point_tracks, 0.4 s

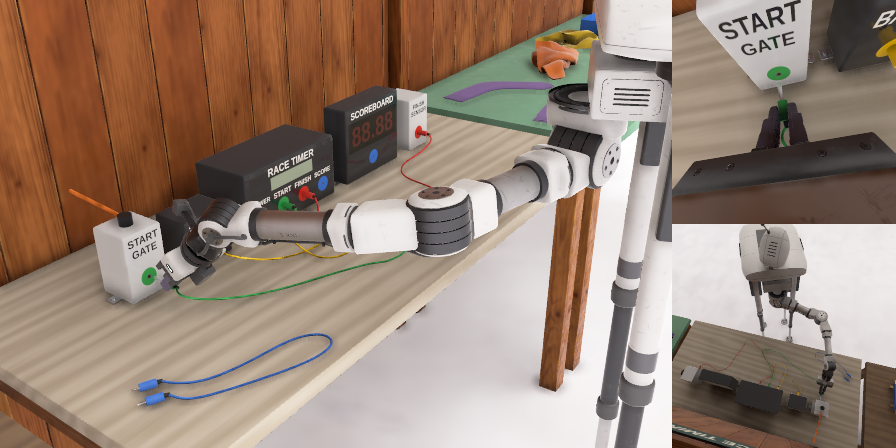R -303 105 1441, -52 48 71, 61 -37 70, 13. Base. Camera 781, -4 -89 -45
0: (196.2, 250.6, 1.355)
1: (164.0, 283.9, 1.429)
2: (177.4, 276.4, 1.452)
base: (0.000, 0.000, 0.000)

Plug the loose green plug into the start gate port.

0: (191.9, 251.5, 1.362)
1: (163.0, 283.1, 1.441)
2: (171.3, 278.5, 1.454)
